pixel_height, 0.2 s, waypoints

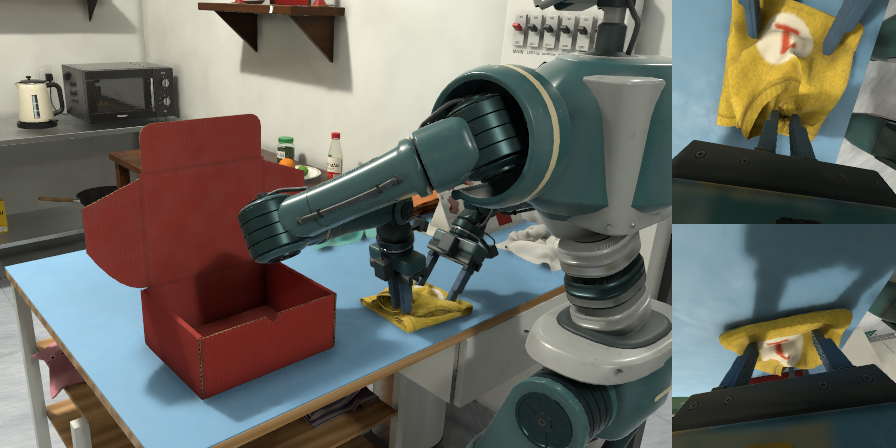R 218 544 1143, -46 81 -36, 62 1 -78, 75. L 142 540 1073, 16 98 12, 59 1 -80, 16. Base. Camera 570, 1 33 94, 100 -3 0

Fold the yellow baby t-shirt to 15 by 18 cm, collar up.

R434290025500500500501 L401303030501500500484 B500500500
